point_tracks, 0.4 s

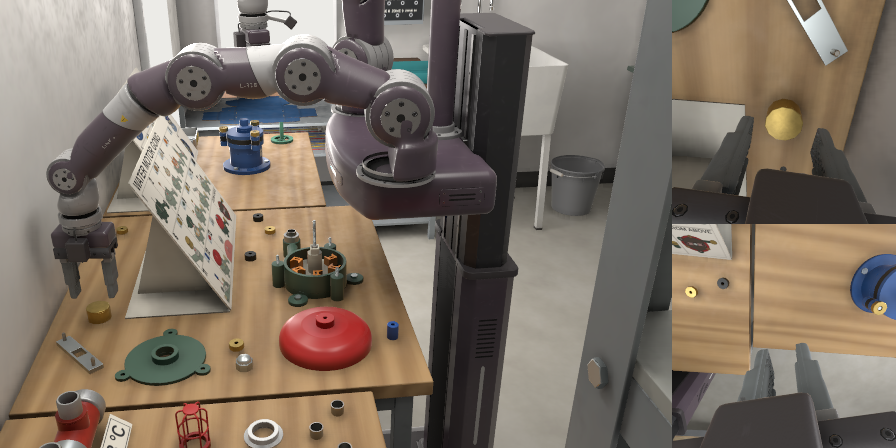R -190 -343 1612, 0 90 44, -38 -40 83, 23. L -432 116 1206, 1 90 43, -100 1 0, 56. Base. Camera 1545, -1 -90 -43
0: (252.8, 27.7, 1.560)
1: (258.2, 81.3, 1.595)
2: (253.1, 77.2, 1.630)
10: (81.6, 227.3, 1.155)
11: (71.7, 288.1, 1.206)
12: (114.2, 287.7, 1.206)
base: (0.000, 0.000, 0.000)

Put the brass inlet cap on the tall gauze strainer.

0: (252.7, 27.7, 1.560)
1: (258.1, 81.3, 1.594)
2: (253.0, 77.2, 1.630)
10: (82.8, 227.0, 1.159)
11: (72.9, 287.5, 1.210)
12: (115.1, 287.1, 1.210)
